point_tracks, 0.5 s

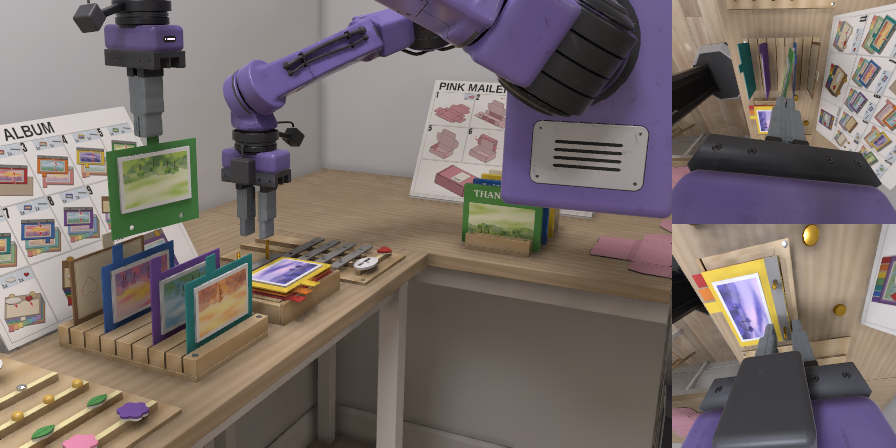R -122 7 1216, -1 97 26, -89 -13 44, 24. L -234 -121 982, -1 96 27, -78 -17 60, 1. Base. Camera 400, 1 -96 -26
0: (254.8, 150.2, 1.184)
1: (268.1, 229.1, 1.206)
2: (244.1, 225.4, 1.225)
10: (141.9, 26.0, 0.951)
11: (141.9, 124.6, 0.989)
12: (152.5, 126.2, 0.976)
base: (0.000, 0.000, 0.000)

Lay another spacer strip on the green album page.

0: (283.8, 144.7, 1.293)
1: (295.8, 217.2, 1.315)
2: (273.3, 214.0, 1.334)
10: (201.4, 27.0, 0.987)
11: (198.3, 120.4, 1.033)
12: (195.8, 123.1, 1.014)
